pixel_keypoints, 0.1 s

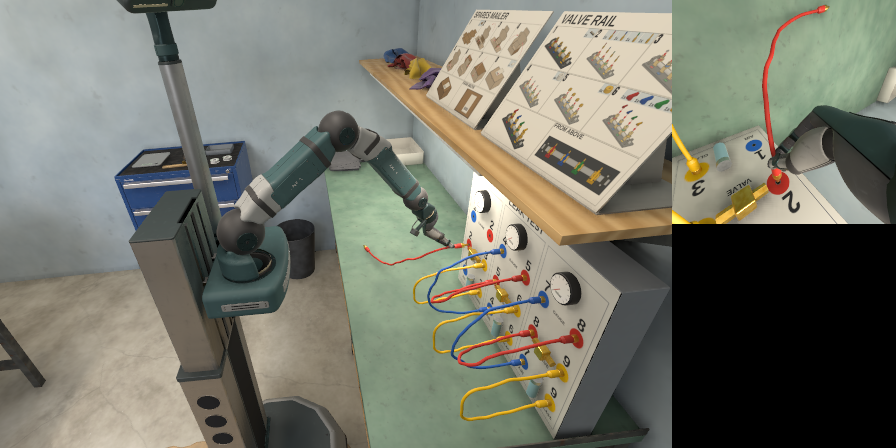R 382 69 1233, 79 62 5, -12 8 99, 0, tips 17 35 126, 16 53 126, 7 45 62. Base. Camera 909, -6 -85 -52

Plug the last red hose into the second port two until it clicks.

R586496500614529499612529499t500525491i504479491m500500500 B500500500
